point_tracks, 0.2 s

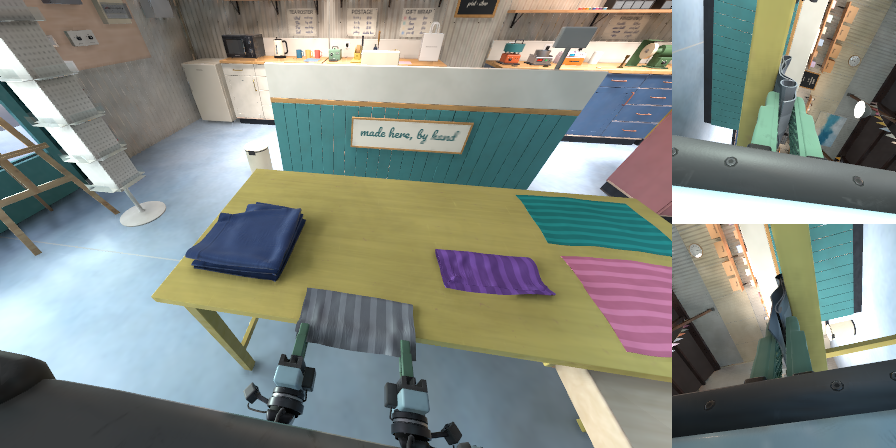R 157 284 515, 15 -65 74, -2 75 66, 6. L -75 257 540, 15 -65 74, -3 -75 -66, 12. Base. Head 9 43. Camera 1369, 0 -73 -68
0: (408.3, 414.0, 0.425)
1: (404.7, 344.6, 0.506)
2: (402.2, 349.0, 0.523)
10: (288.7, 389.8, 0.451)
11: (303.1, 326.8, 0.529)
12: (304.7, 332.6, 0.550)
base: (0.000, 0.000, 0.000)
head: (0.149, 0.749)

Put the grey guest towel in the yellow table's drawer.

0: (411.6, 409.9, 0.411)
1: (405.9, 341.4, 0.501)
2: (404.0, 345.7, 0.512)
10: (287.2, 385.3, 0.437)
11: (303.1, 324.3, 0.527)
12: (303.9, 328.8, 0.538)
